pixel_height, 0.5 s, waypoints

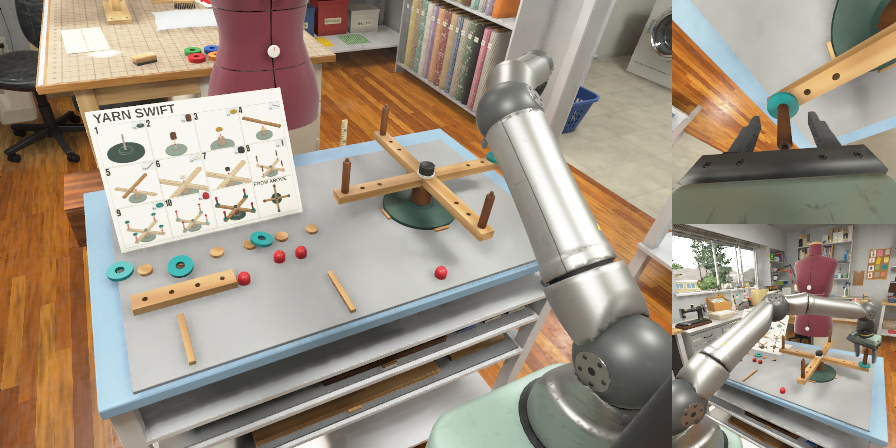R 447 563 1061, 0 97 26, -100 -1 5, 68. Base. Camera 714, 3 62 78, 100 -5 0

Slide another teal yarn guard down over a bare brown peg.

R492107255502462504500
